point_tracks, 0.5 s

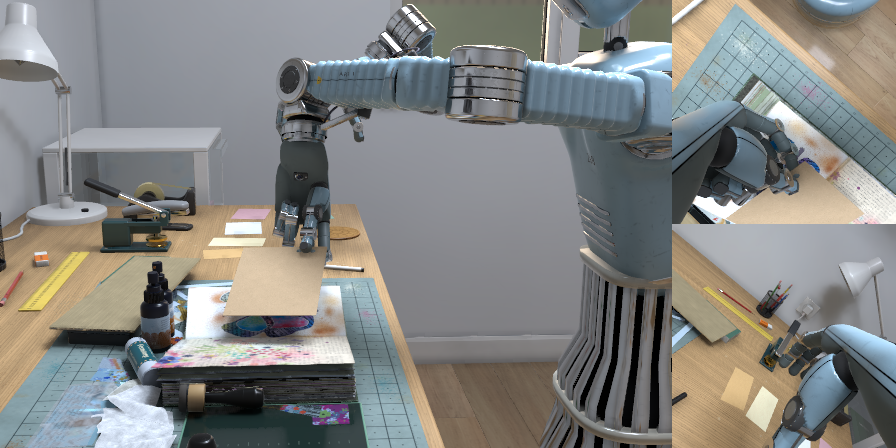R -25 -163 1427, 0 97 24, -100 1 -5, 108, tips 16 23 126, 25 155 127, 7 155 127, -11 156 122, -28 156 103. L -40 36 1085, -11 59 -80, -5 -81 -58, 0, tips 16 -80 126, 26 -92 127, 7 -93 127, -9 -62 60, -22 -62 52. Camera 406, 0 -97 -24
0: (321.0, 66.2, 1.398)
1: (356.3, 133.3, 1.430)
2: (285.9, 133.7, 1.423)
3: (0.016, 0.023, 0.126)
4: (0.025, 0.155, 0.127)
5: (0.007, 0.155, 0.127)
6: (-0.011, 0.156, 0.122)
7: (-0.028, 0.156, 0.103)
10: (317.6, 200.3, 1.181)
11: (305.5, 243.4, 1.079)
12: (306.5, 254.8, 1.090)
13: (0.016, -0.080, 0.126)
14: (0.026, -0.092, 0.127)
15: (0.007, -0.093, 0.127)
16: (-0.009, -0.062, 0.060)
17: (-0.022, -0.062, 0.052)

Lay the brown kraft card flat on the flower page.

0: (321.1, 66.1, 1.398)
1: (356.4, 133.2, 1.430)
2: (286.0, 133.6, 1.423)
10: (279.1, 220.9, 1.086)
11: (282.5, 273.5, 0.986)
12: (282.4, 285.3, 0.998)
13: (0.017, -0.086, 0.123)
14: (0.024, -0.088, 0.125)
15: (0.007, -0.089, 0.125)
16: (-0.010, -0.064, 0.058)
17: (-0.021, -0.062, 0.051)
